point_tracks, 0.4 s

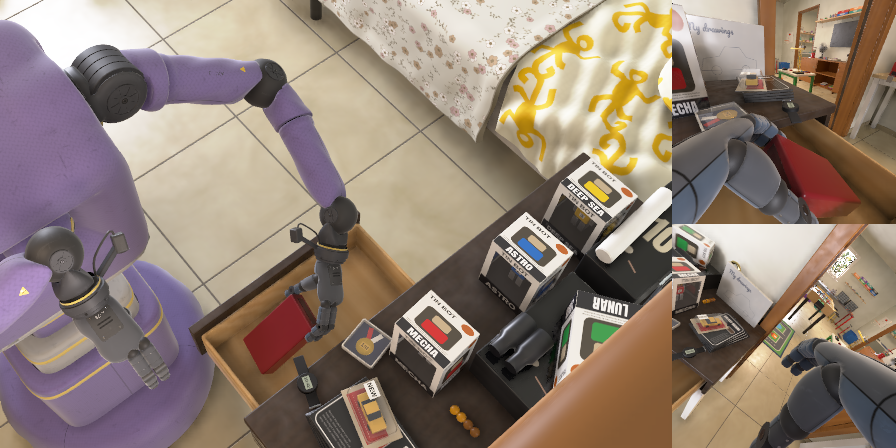R -284 180 1127, -1 48 87, 64 68 -37, 83, tips 17 -11 104, 26 92 107, 7 92 107. L -64 170 1505, -60 64 49, -48 -77 42, 83, tips 17 9 105, 26 -91 106, 7 -92 106. Camera 2162, 1 -48 -87
0: (116.6, 317.5, 1.022)
1: (117.0, 323.4, 1.146)
2: (156.2, 376.3, 1.108)
3: (0.017, -0.011, 0.104)
4: (0.026, 0.092, 0.107)
5: (0.007, 0.092, 0.107)
10: (339.1, 274.3, 1.446)
11: (289.0, 290.5, 1.527)
12: (313.8, 334.7, 1.484)
13: (0.017, 0.009, 0.105)
14: (0.026, -0.091, 0.106)
15: (0.007, -0.092, 0.106)

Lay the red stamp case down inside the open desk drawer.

0: (116.4, 317.6, 1.022)
1: (117.0, 323.5, 1.146)
2: (156.2, 376.4, 1.108)
10: (337.9, 276.2, 1.455)
11: (289.6, 294.9, 1.532)
12: (311.2, 333.4, 1.494)
13: (0.018, -0.020, 0.109)
14: (0.026, -0.067, 0.107)
15: (0.007, -0.078, 0.108)
